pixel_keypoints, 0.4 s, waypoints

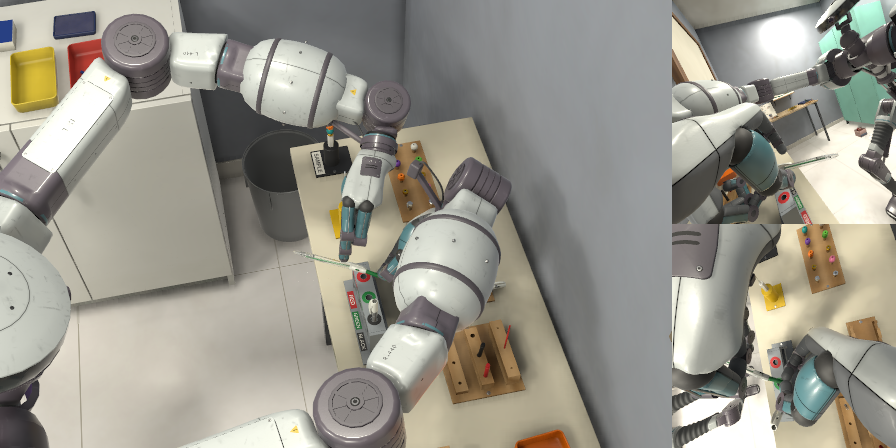R 79 97 1569, -64 76 10, 10 -4 99, 0, tips 24 47 133, 27 67 136, 9 56 79. L 18 37 1561, -21 90 38, 2 -38 92, 17, tips 21 -32 153, 23 -84 154, 9 -54 92. Base. Camera 2241, -3 -59 -81

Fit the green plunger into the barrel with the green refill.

R588503500t501504499i501493496m500500501 L518409490503498492503513489t500500500i499500500m500500500
